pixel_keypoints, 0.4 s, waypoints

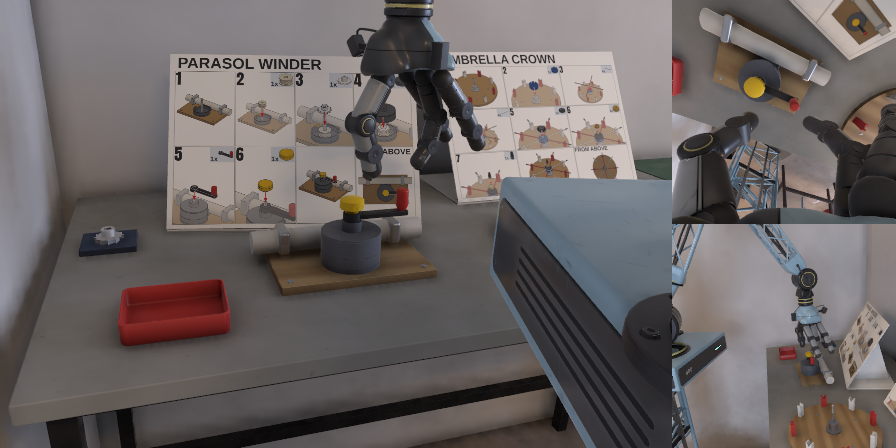R 84 -89 773, -2 93 36, 79 -21 58, 60, tips 0 -47 175, 30 123 158, 0 36 177, -30 123 158. Camera 1139, 2 -93 -36

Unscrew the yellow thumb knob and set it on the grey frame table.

R547264492510403520573405466t500502500i500502499m500507501r500502499
